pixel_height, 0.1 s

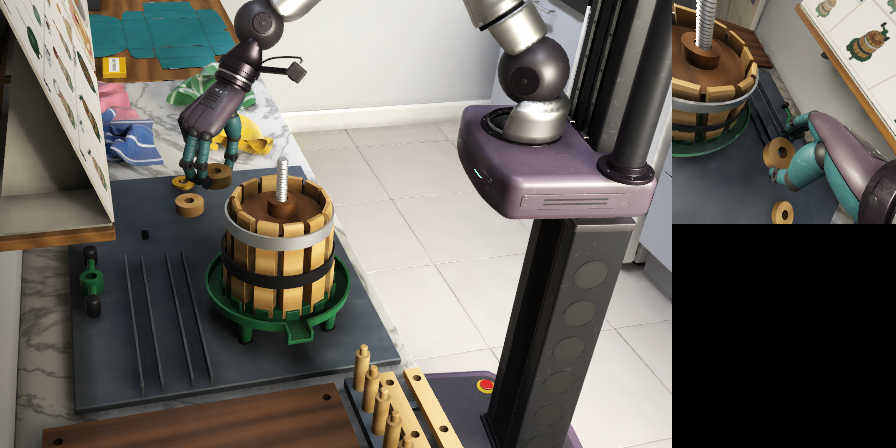R -147 627 1099, 0 100 0, -61 0 -79, 41, tips 15 18 124, 25 74 125, 6 74 125, -10 42 57, -20 38 54. Base. Camera 791, 4 54 84, 100 -7 0

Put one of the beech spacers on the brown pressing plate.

R228143229500500499486t502529492i498485496m500486495r500500499l501500500 B500500500
